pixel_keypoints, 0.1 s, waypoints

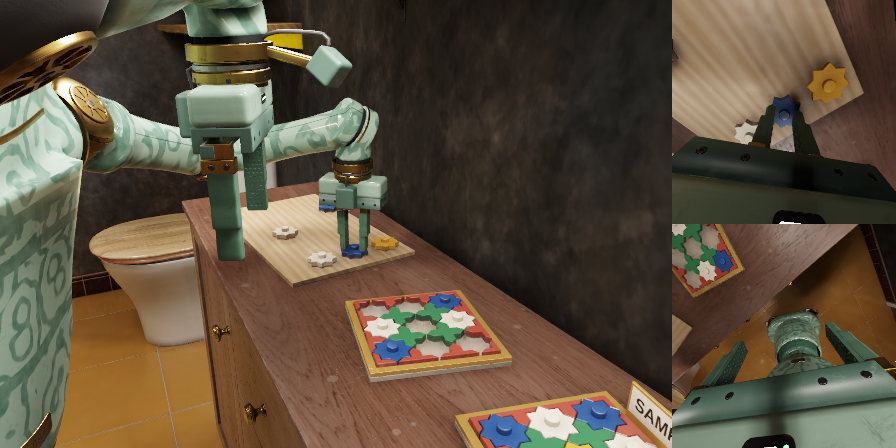R -82 -5 488, 3 93 36, -4 36 -93, 110. L 32 33 969, 3 93 36, 94 10 -34, 25. Base. Camera 1169, -3 -93 -36

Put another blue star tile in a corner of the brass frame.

R397288499 L516430500522527505511524496 B500500500
